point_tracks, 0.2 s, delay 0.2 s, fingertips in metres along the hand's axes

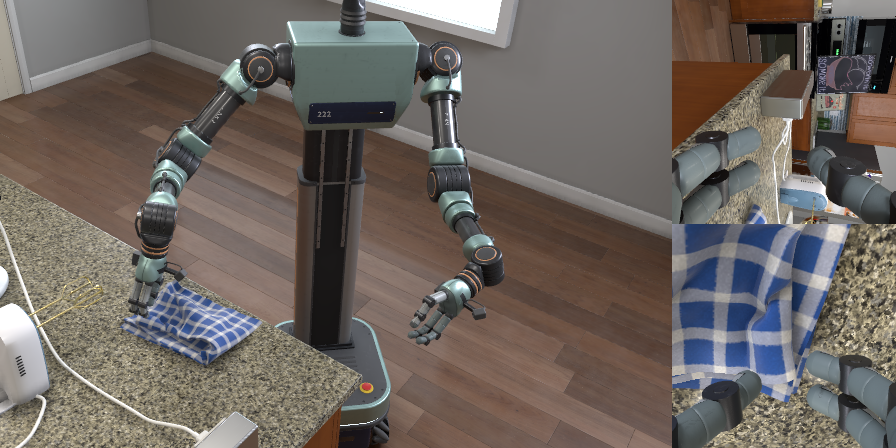R -439 189 1594, -24 86 46, -22 41 -89, 27, tips 0 -23 145, 12 22 146, -12 22 146. L 170 220 1443, -72 54 -43, -15 -73 -67, 28, tips 0 23 145, 12 -22 146, -12 -22 146. Camera 2061, 6 -82 -56
0: (151.5, 261.6, 1.539)
1: (149.8, 299.6, 1.615)
2: (140.4, 310.1, 1.573)
3 thumb: (0.000, -0.023, 0.145)
4 index: (0.012, 0.022, 0.146)
5 middle: (-0.012, 0.022, 0.146)
10: (453.6, 294.6, 1.495)
11: (415.5, 320.7, 1.427)
12: (417.0, 335.2, 1.459)
13 thumb: (0.000, 0.023, 0.145)
14 index: (0.012, -0.022, 0.146)
15 middle: (-0.012, -0.022, 0.146)

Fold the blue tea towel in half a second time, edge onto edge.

0: (149.4, 278.6, 1.542)
1: (148.1, 310.0, 1.630)
2: (139.6, 323.0, 1.591)
3 thumb: (0.000, -0.022, 0.146)
4 index: (0.012, 0.021, 0.147)
5 middle: (-0.012, 0.021, 0.147)
10: (453.6, 294.3, 1.495)
11: (415.5, 320.3, 1.428)
12: (417.0, 334.8, 1.460)
14 index: (0.012, -0.023, 0.146)
15 middle: (-0.012, -0.023, 0.146)
